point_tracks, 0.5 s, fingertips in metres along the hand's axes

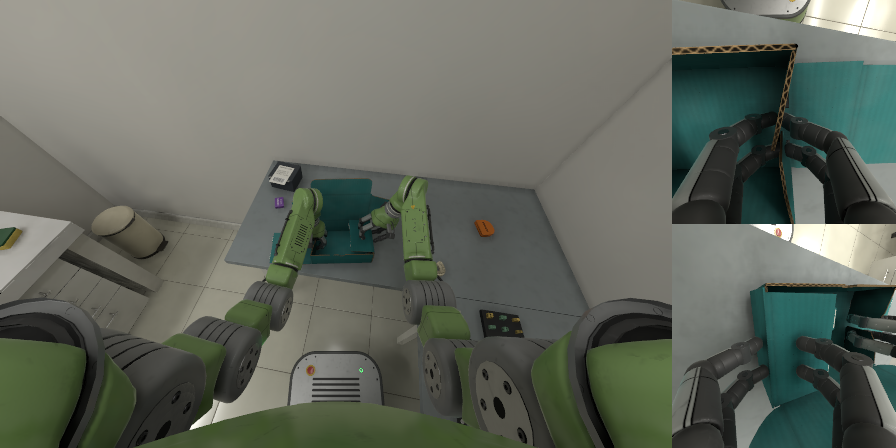R 120 39 835, -40 53 74, -91 -21 -35, 36, tips 18 -31 145, 18 21 143, -18 22 143, -18 -26 145. L -85 76 881, 0 57 82, -100 -3 2, 0, tips 19 0 143, 18 -14 146, -18 -7 140, -18 7 139. Base. Head 0 55. Camera 795, 0 -57 -82
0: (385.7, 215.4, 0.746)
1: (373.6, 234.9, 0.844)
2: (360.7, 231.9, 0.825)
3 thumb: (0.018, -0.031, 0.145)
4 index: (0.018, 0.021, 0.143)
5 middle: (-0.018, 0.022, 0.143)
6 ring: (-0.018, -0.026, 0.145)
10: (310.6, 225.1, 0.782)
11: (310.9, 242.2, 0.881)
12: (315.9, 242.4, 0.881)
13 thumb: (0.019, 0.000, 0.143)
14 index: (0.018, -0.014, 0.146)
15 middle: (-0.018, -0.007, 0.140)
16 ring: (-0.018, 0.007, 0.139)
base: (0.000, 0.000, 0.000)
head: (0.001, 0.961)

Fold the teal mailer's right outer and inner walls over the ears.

0: (378.2, 218.8, 0.759)
1: (373.6, 238.0, 0.863)
2: (354.5, 235.2, 0.843)
3 thumb: (0.018, -0.036, 0.146)
4 index: (0.018, 0.037, 0.146)
5 middle: (-0.018, 0.045, 0.147)
6 ring: (-0.018, -0.038, 0.147)
10: (310.7, 225.4, 0.784)
11: (310.8, 242.5, 0.883)
12: (315.9, 242.6, 0.882)
13 thumb: (0.018, -0.011, 0.136)
14 index: (0.018, -0.001, 0.142)
15 middle: (-0.018, 0.007, 0.133)
16 ring: (-0.018, -0.007, 0.133)
